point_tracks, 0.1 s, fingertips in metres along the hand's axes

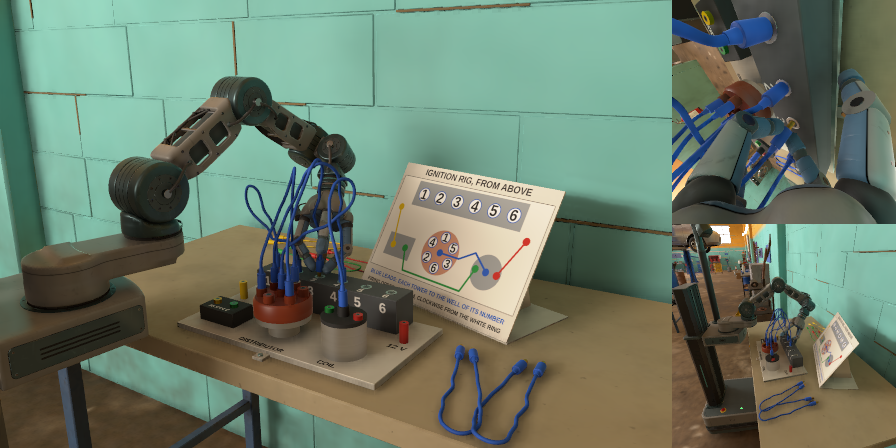R -33 83 1330, -13 90 -41, 99 14 0, 9, tips 0 -13 156, 98 0 155, 0 15 156, -98 0 156. Base. Camera 529, -2 -96 -27
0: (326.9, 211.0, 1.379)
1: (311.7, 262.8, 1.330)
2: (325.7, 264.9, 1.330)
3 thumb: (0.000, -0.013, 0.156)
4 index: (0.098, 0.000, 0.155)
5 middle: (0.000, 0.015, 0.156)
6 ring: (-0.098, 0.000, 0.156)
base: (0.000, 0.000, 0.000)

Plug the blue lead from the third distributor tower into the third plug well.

0: (327.4, 212.3, 1.380)
1: (314.4, 264.4, 1.332)
2: (324.1, 265.8, 1.332)
3 thumb: (0.000, 0.004, 0.146)
4 index: (0.097, 0.000, 0.156)
5 middle: (0.000, -0.012, 0.139)
6 ring: (-0.097, 0.000, 0.156)
